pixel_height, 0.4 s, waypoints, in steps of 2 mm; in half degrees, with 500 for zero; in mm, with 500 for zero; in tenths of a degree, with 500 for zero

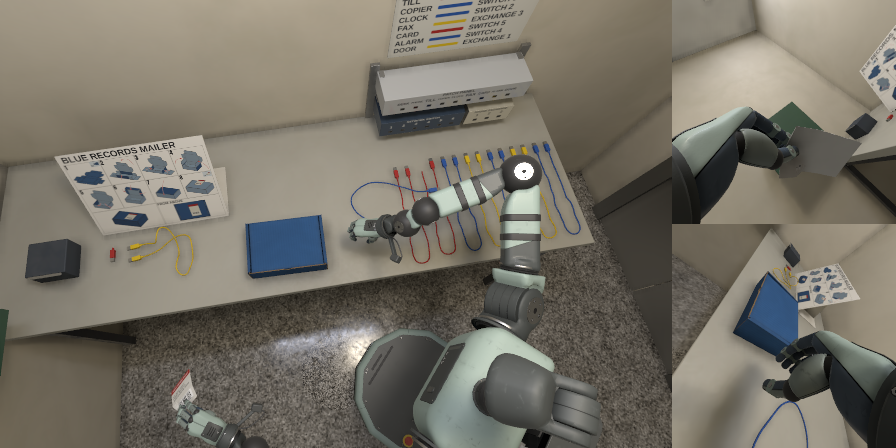R 74 1097 366, -4 100 1, -97 -4 25, 28, tips 13 19 105, 18 59 105, 3 60 105, -11 60 102. L -368 1047 -79, -77 51 39, 45 86 -23, 0, tips 13 -33 104, 18 -42 106, 3 -42 106, -10 -40 101. Base. Camera 2084, 0 94 35, 100 0 0

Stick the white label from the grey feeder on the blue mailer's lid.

R361238494500500500499t500500500i500501500m500500500r500500500 L187404519t500493498i500504499m500501500r500500500 B500500500
